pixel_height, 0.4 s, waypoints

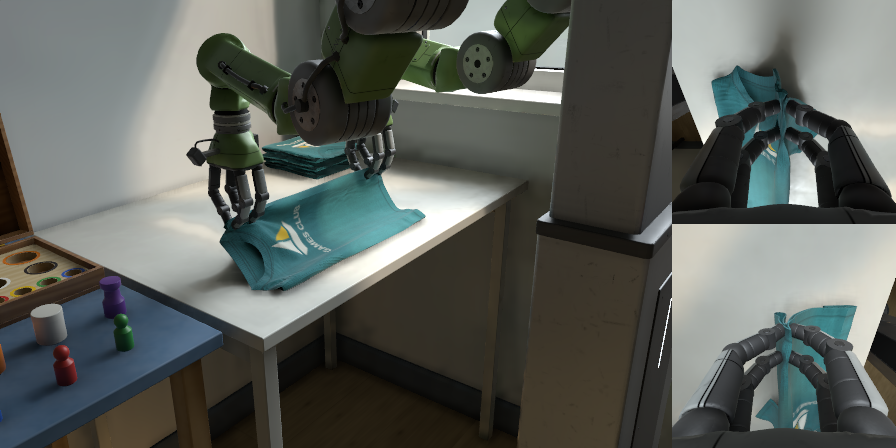R 62 359 1253, 0 100 0, 77 0 -64, 0, tips 18 -4 147, 18 12 147, -18 9 148, -18 -8 148. L -172 358 977, 0 100 0, -76 0 64, 2, tips 19 7 146, 18 -10 146, -18 -9 147, -18 8 147. Base. Camera 455, -1 36 93, 100 3 0

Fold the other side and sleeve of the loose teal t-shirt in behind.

R378156125500500500500t500535473i500452462m500452460r500547460 L247202127500500500498t500468477i500545464m500547462r500454462 B500500500
